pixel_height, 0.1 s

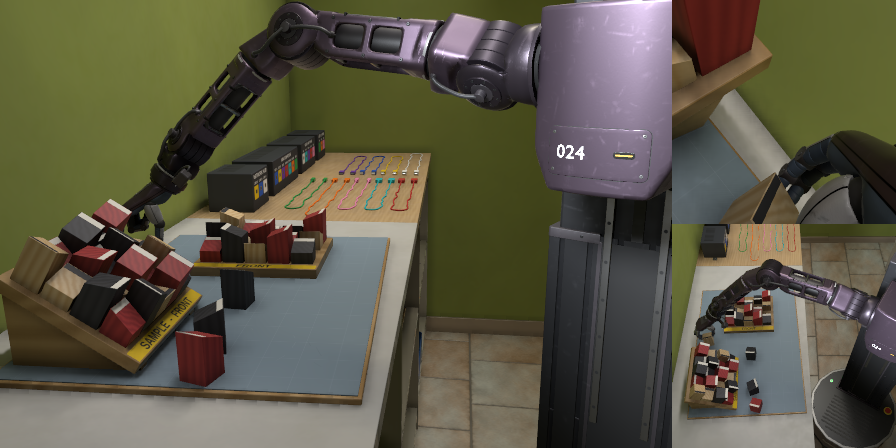R -344 313 1060, 0 100 -1, -100 0 -8, 35, tips 13 16 105, 20 63 105, 5 63 105, -8 34 54, -18 33 49. Base. Camera 393, -1 25 97, 100 2 0

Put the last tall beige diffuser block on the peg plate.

R148224119493511500484t502531489i498482496m500484495r500500498l501500498 B500500500
